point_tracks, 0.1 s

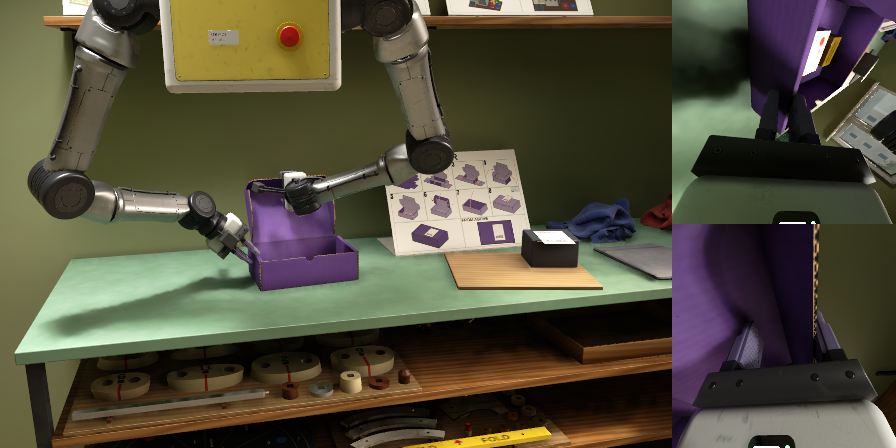R -128 -100 1716, -29 -20 94, -3 -98 -22, 59. L -209 74 1566, 70 61 37, 65 -76 1, 16. Base. Camera 534, -1 -97 -25
0: (297.8, 192.6, 1.604)
1: (287.8, 200.3, 1.725)
2: (286.5, 171.1, 1.708)
10: (211.9, 223.4, 1.522)
11: (254.5, 247.7, 1.567)
12: (244.8, 258.9, 1.566)
base: (0.000, 0.000, 0.000)

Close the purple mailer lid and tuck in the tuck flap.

0: (298.1, 193.4, 1.603)
1: (288.1, 201.3, 1.724)
2: (286.7, 171.8, 1.707)
10: (212.3, 225.3, 1.522)
11: (254.1, 250.7, 1.567)
12: (244.8, 261.0, 1.566)
